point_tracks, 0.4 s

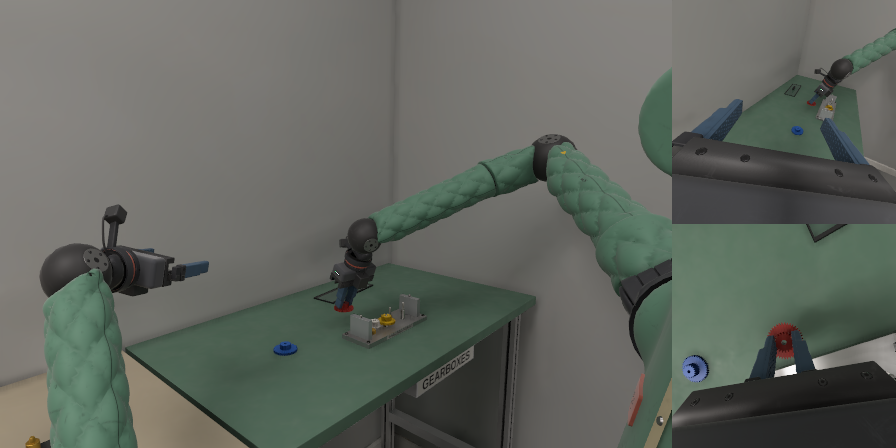R 22 207 1240, -24 85 46, 79 -11 61, 22. L -293 66 843, 32 -2 95, 93 17 -31, 110. Base. Camera 502, -1 -98 -18
0: (354.9, 264.1, 1.184)
1: (337.0, 302.2, 1.227)
2: (349.3, 298.9, 1.253)
10: (123.7, 266.9, 0.729)
11: (203.7, 266.7, 0.822)
12: (144.5, 252.8, 0.863)
base: (0.000, 0.000, 0.000)

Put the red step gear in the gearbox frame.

0: (387.8, 257.1, 1.181)
1: (373.9, 294.4, 1.234)
2: (380.0, 293.1, 1.244)
10: (123.6, 267.1, 0.729)
11: (203.6, 266.7, 0.822)
12: (144.4, 252.9, 0.863)
